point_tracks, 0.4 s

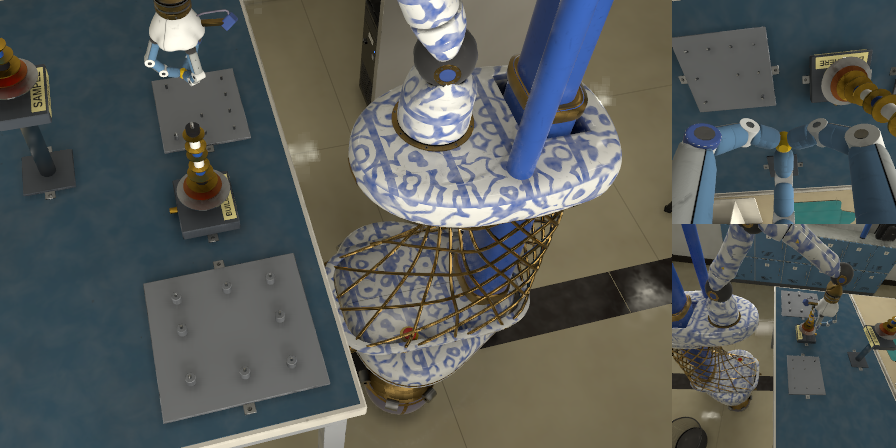R -273 -267 1397, -4 58 82, -35 76 -55, 9, tips 0 -13 132, 11 6 132, -11 6 131. Base. Camera 2028, 3 -58 -82
0: (174.8, 21.6, 1.299)
1: (186.8, 69.0, 1.405)
2: (179.3, 79.6, 1.389)
3: (0.000, -0.013, 0.132)
4: (0.011, 0.006, 0.132)
5: (-0.011, 0.006, 0.131)
base: (0.000, 0.000, 0.000)

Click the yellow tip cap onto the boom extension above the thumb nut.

0: (176.9, 40.8, 1.222)
1: (188.5, 91.4, 1.325)
2: (184.1, 99.5, 1.313)
3: (0.000, -0.009, 0.129)
4: (0.005, 0.003, 0.129)
5: (-0.005, 0.003, 0.127)
